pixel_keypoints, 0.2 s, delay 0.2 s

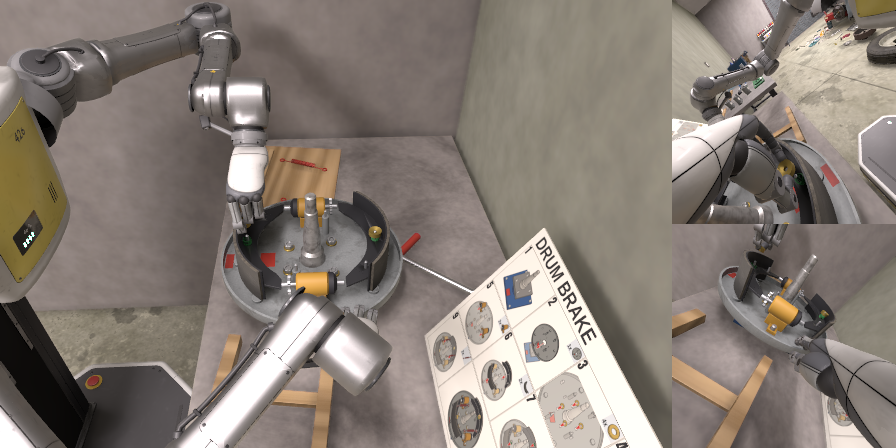R 19 242 830, 0 75 66, 11 -65 75, 39, tips 31 105 101, 29 155 105, 5 166 110, -19 156 105. L -174 -2 963, 0 76 65, -2 -65 76, 10, tips 17 -33 122, 19 -70 123, 7 -49 68, -11 -46 60. Base. Camera 804, 0 -76 -65

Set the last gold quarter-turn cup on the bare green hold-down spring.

R512649501509739502512696498t500500500i500500500m499496505r500500501 L403428508411498504410508512t500494498i500505498m500501501r500500500 B500500500
